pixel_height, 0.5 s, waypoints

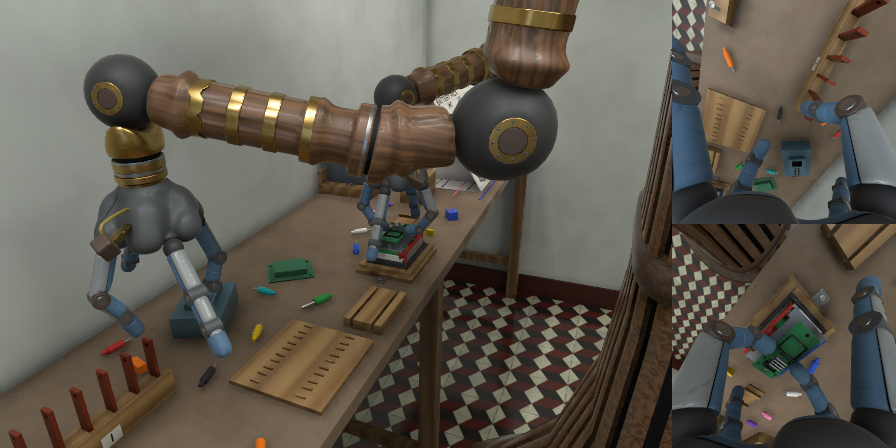R 105 443 1001, 0 100 1, -88 0 47, 35, tips 0 -29 163, 127 0 173, 0 26 163, -116 0 177. L -240 355 585, 0 100 1, -76 0 -65, 71, tips 0 45 179, 146 0 158, 0 -45 179, -144 0 160. Base. Camera 513, -2 39 92, 100 5 0

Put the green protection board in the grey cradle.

R396237057499500500485t500503497i503500498m500494497r500500500 L169308158500500500501t500500500i500500500m500499500r498500498 B500500500
